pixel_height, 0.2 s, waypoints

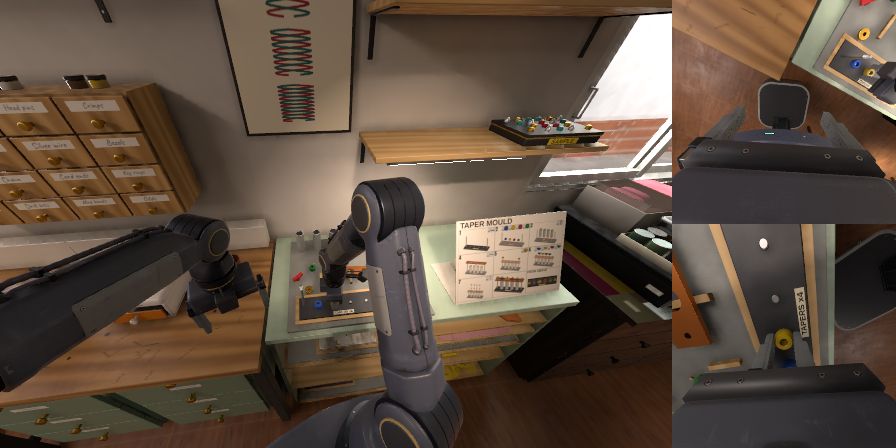R -5 696 433, 0 100 0, 2 0 -100, 26. L -214 463 260, 0 100 0, 88 0 48, 110. Base. Camera 739, 0 63 77, 100 0 0

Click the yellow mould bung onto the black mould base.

R334303030500500500489 L237312276500500500500 B500500500
